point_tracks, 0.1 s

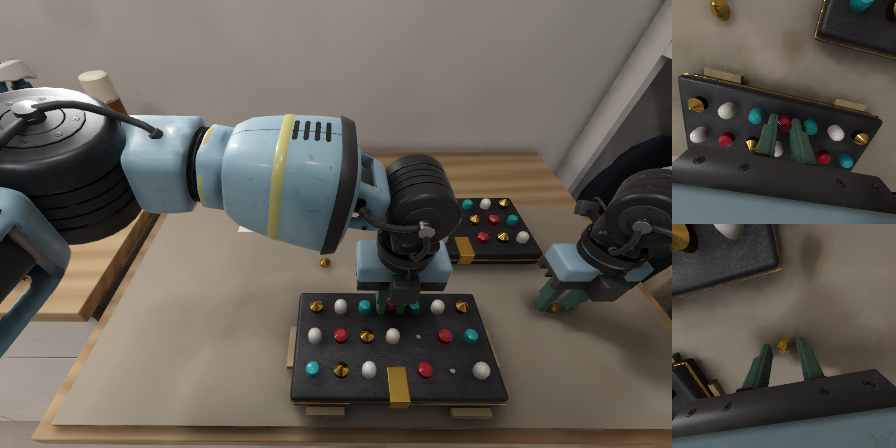R 356 127 497, 0 70 71, 100 0 1, 34. L 82 120 461, 0 70 72, 100 1 0, 18. Base. Head 0 46. Camera 475, 0 -70 -72
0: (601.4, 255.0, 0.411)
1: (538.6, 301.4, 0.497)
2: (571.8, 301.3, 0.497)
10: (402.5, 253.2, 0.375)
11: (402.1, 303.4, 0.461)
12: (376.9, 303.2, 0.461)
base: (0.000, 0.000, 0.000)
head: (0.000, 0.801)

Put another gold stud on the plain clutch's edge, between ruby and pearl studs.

0: (598.5, 258.0, 0.416)
1: (536.7, 303.4, 0.502)
2: (569.6, 303.2, 0.502)
10: (401.9, 255.5, 0.378)
11: (395.8, 304.9, 0.464)
12: (382.6, 304.7, 0.464)
